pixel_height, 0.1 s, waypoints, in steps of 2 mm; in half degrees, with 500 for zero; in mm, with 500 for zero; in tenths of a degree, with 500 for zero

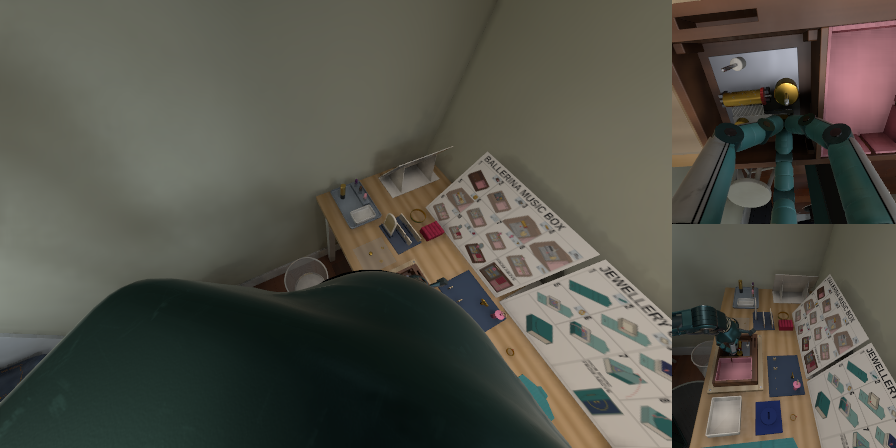R 227 778 137, 0 100 0, -18 0 -98, 4, tips 0 -10 153, 9 5 152, -9 5 153. Base. Camera 1607, 0 88 48, 100 0 0

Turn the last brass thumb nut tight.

R403299415500527500499t500500500i500500500m500500500 B500500500
